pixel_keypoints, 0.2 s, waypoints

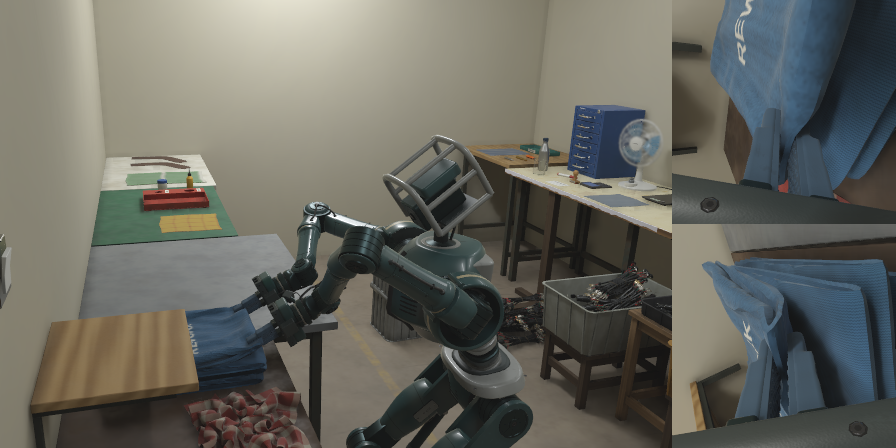R -265 239 1756, -85 50 -14, 42 82 39, 7. L -205 292 1586, -86 49 -13, 42 83 38, 8. Base. Camera 1639, 2 -96 -29

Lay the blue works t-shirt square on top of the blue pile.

R442596500402626501405633499 L459639501419679500415671501
